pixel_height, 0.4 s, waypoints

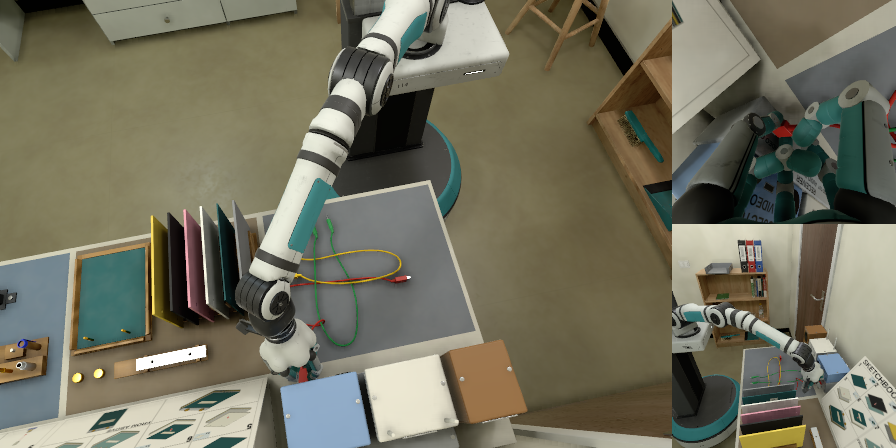R -102 886 67, 16 90 -41, 97 -6 25, 18, tips 0 -15 150, 26 -8 108, 8 15 149, -9 16 150, 20 6 93. Base. Camera 927, -3 91 40, 100 4 0

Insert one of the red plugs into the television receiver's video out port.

R301374041500500498485t500517491i500500500m495486493r502491496l500500500 B501500500
